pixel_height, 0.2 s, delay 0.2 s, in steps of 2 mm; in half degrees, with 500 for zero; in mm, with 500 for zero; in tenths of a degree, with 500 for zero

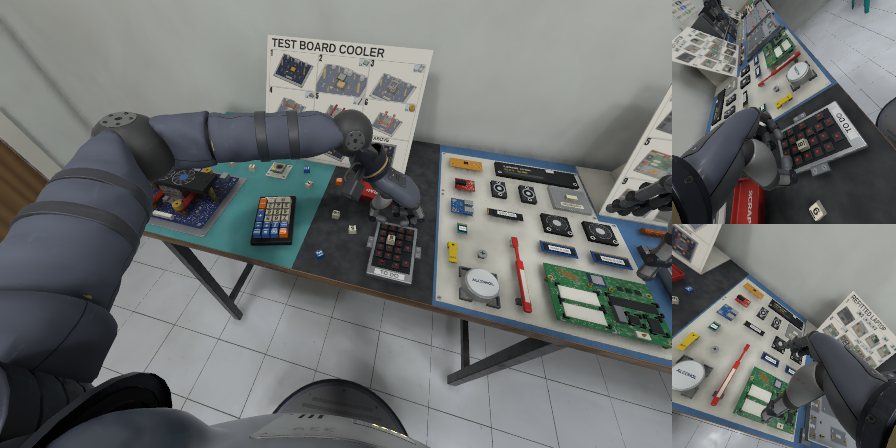R 420 297 212, 0 100 0, 32 0 95, 96, tips 15 -12 123, 21 106 124, 4 106 125, -13 107 122, -28 104 102. L 121 434 342, -1 100 0, -99 -1 17, 16, tips 17 -25 106, 17 -68 109, 7 -43 74, -10 -40 66, -22 -39 59. Base. Camera 1334, 0 78 62, 100 0 0

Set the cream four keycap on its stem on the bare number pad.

R632236519 L409204449500458499498t500499500i501503499m500500500r500500500l500500499 B500500500
